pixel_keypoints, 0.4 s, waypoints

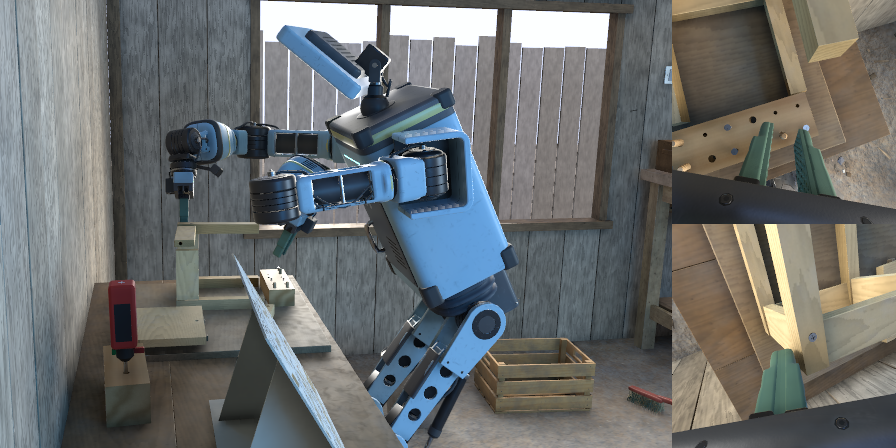R -379 0 2048, 3 99 -14, 15 -15 -98, 0. L -136 65 2027, -45 84 30, 30 -18 94, 22. Base. Camera 1405, 2 -98 -21

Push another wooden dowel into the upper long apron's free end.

R348428500348499502348497498 L465501506448559506442565506 B500500500
